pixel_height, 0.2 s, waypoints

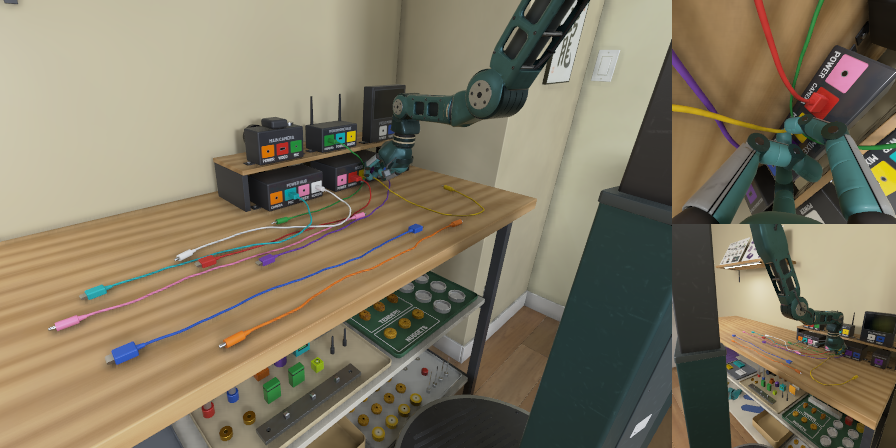R 114 337 1063, -46 72 51, -48 -69 54, 15, tips 0 30 105, 8 5 148, -8 4 148. Base. Camera 370, 0 42 91, 100 -1 0

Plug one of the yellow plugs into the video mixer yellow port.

R371175036502500501503t500499501i482489488m518490488
